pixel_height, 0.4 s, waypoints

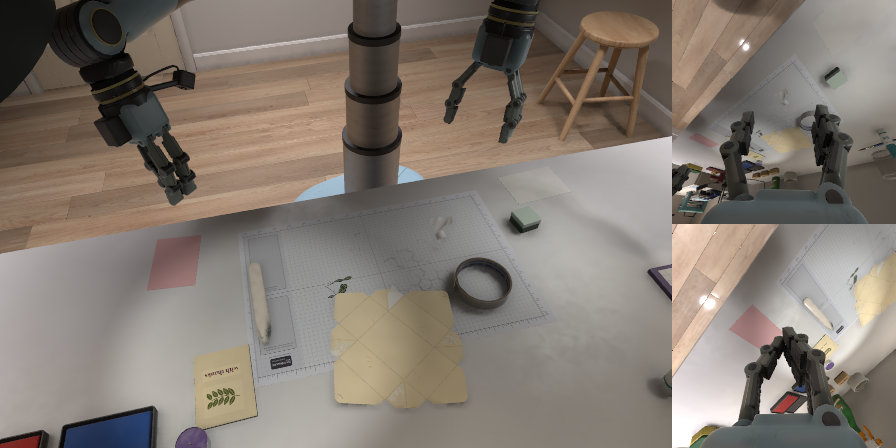R -244 453 497, 27 94 -21, 80 -34 -50, 0. L 202 427 600, -16 96 -22, 86 3 -51, 74. Camera 580, -3 73 68, 100 4 0

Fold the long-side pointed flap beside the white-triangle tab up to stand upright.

R200198109490496484501 L466139125494475513500
